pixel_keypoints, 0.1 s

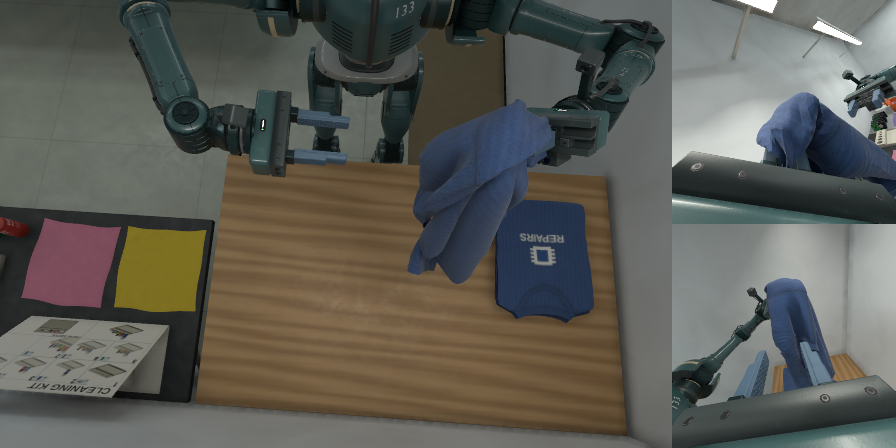R 5 -120 575, 99 8 6, -7 97 -23, 45. L 223 -91 504, -80 39 -46, -57 -27 77, 6. Base. Camera 2018, -1 -22 -98

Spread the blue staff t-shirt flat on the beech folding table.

R419361500504343500501405500 L727351499668389495684392502 B500500500
